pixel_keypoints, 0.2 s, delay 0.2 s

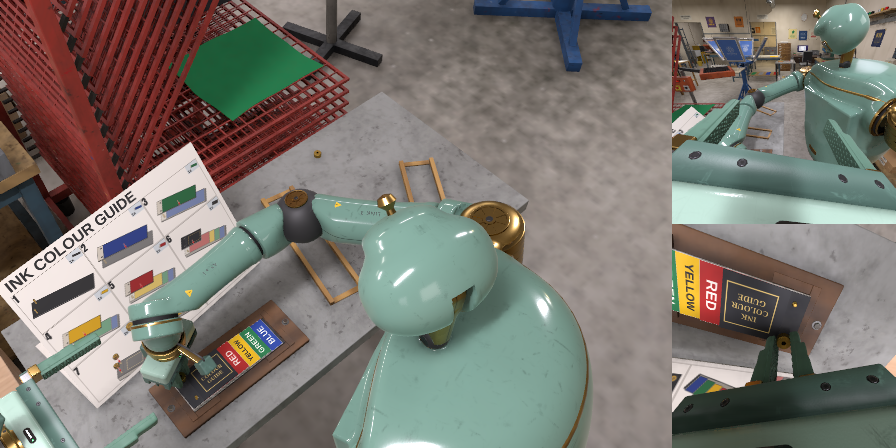R -282 273 1230, 0 60 80, -30 76 -57, 17. L -259 188 810, 74 -49 46, 64 73 -25, 110. Base. Camera 1201, 0 -60 -80

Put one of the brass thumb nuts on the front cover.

R332682506347719501342734509 L187832500 B500500500
